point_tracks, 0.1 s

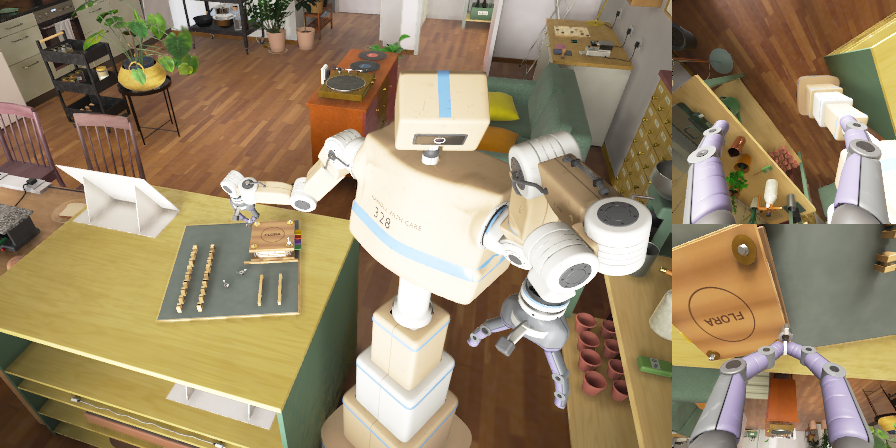R -338 -15 1795, 8 55 83, -97 -13 18, 0, tips 0 -7 146, 0 9 146. L 278 223 711, 2 78 63, -69 -45 57, 126, tips 0 75 146, 0 -74 147. Base. Camera 1241, -1 -78 -63
0: (240.8, 201.0, 1.695)
1: (251.0, 219.4, 1.793)
2: (246.2, 218.7, 1.797)
3: (0.000, -0.007, 0.146)
4: (0.000, 0.009, 0.146)
10: (534.3, 316.7, 0.636)
11: (474.0, 338.9, 0.753)
12: (559.9, 398.4, 0.670)
13: (0.000, 0.075, 0.146)
14: (0.000, -0.074, 0.147)
base: (0.000, 0.000, 0.000)

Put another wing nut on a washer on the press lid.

0: (241.5, 198.8, 1.704)
1: (251.1, 217.0, 1.803)
2: (246.2, 216.6, 1.805)
3: (0.000, 0.001, 0.142)
4: (0.000, -0.004, 0.141)
10: (533.4, 318.7, 0.635)
11: (473.2, 340.5, 0.752)
12: (559.1, 400.4, 0.668)
